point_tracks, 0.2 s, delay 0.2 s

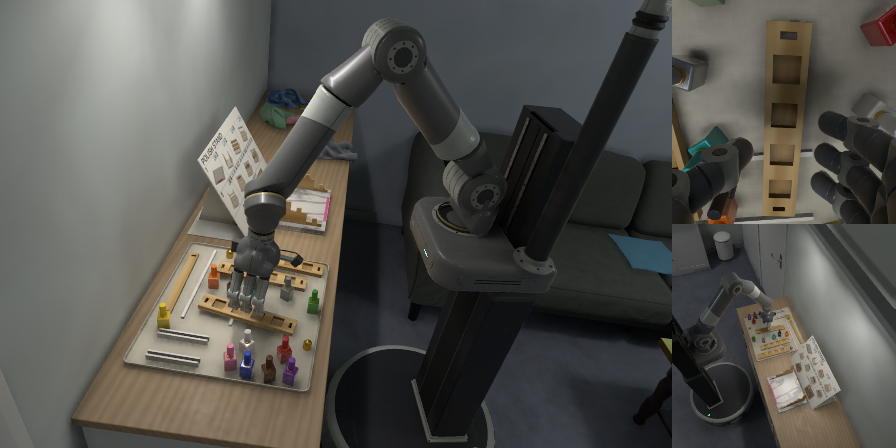R -201 175 1147, -18 81 55, -20 52 -83, 54, tips 0 -39 176, 30 38 178, 0 37 178, -30 37 178. Base. Camera 1687, 13 -81 -57
0: (257.5, 256.3, 1.081)
1: (258.0, 284.8, 1.177)
2: (247.5, 304.1, 1.116)
3: (0.000, -0.039, 0.176)
4: (0.030, 0.038, 0.178)
5: (0.000, 0.037, 0.178)
6: (-0.030, 0.037, 0.178)
base: (0.000, 0.000, 0.000)

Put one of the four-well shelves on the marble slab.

0: (257.5, 260.3, 1.086)
1: (257.8, 288.5, 1.183)
2: (247.3, 307.8, 1.121)
3: (0.000, -0.040, 0.176)
5: (0.000, 0.038, 0.178)
